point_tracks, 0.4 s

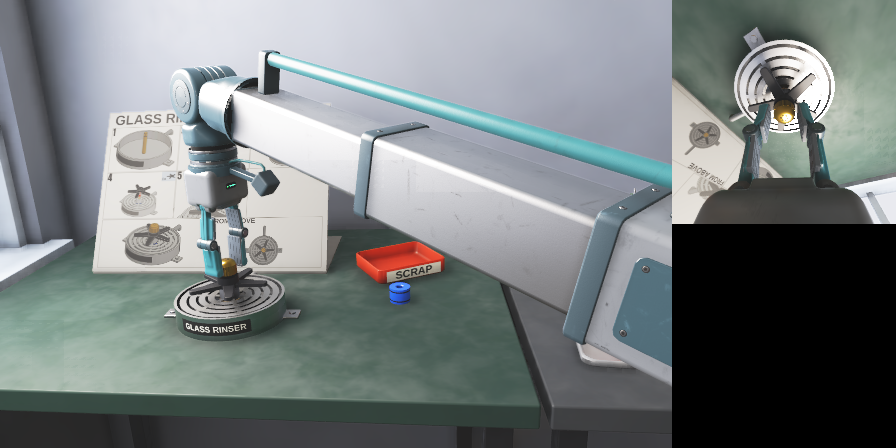R -154 51 815, 6 95 29, -56 27 -78, 34. Base. Camera 362, -6 -95 -29
0: (215.0, 175.2, 0.780)
1: (238.4, 253.0, 0.836)
2: (210.7, 265.5, 0.794)
base: (0.000, 0.000, 0.000)

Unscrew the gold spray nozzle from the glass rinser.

0: (214.7, 175.1, 0.780)
1: (229.7, 256.8, 0.823)
2: (219.6, 261.4, 0.807)
